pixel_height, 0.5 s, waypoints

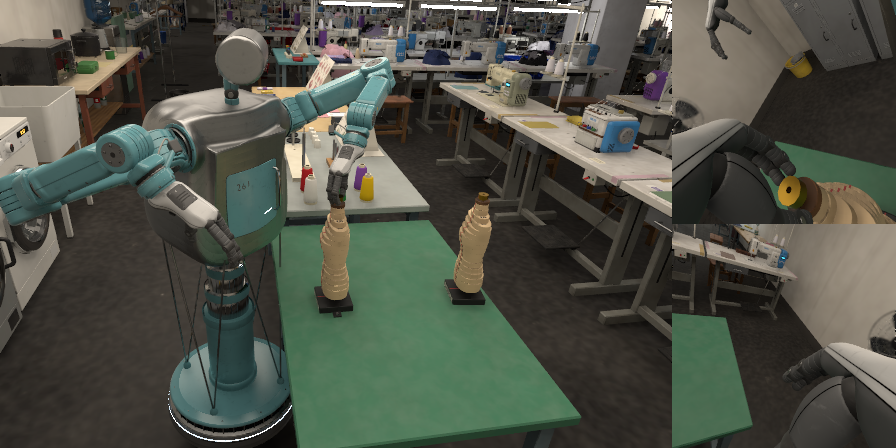R -202 443 751, 17 95 26, 83 0 -56, 96, tips 15 -11 123, 21 103 125, 4 104 125. L 31 521 1174, 0 100 0, 37 0 93, 37, tips 15 -21 124, 23 -73 126, 7 -72 125. Base. Camera 866, 2 46 89, 100 -4 0

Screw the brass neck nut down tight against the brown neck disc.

R213246423t500499500i500501500m500500500 L338196345500419501499t500500500i500500500m500500500 B500500500
